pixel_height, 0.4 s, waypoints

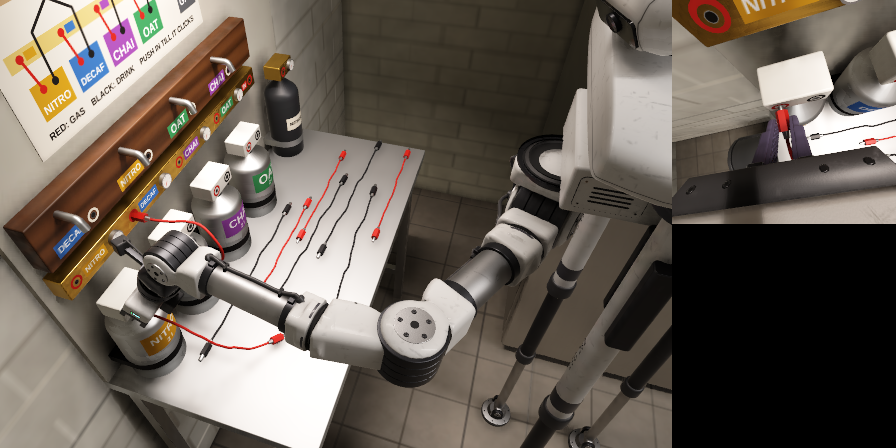R -376 751 511, -51 84 17, 34 1 94, 17. Base. Camera 987, -3 73 69, 100 4 0

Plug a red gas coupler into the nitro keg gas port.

R135306236500500501483 B500500500
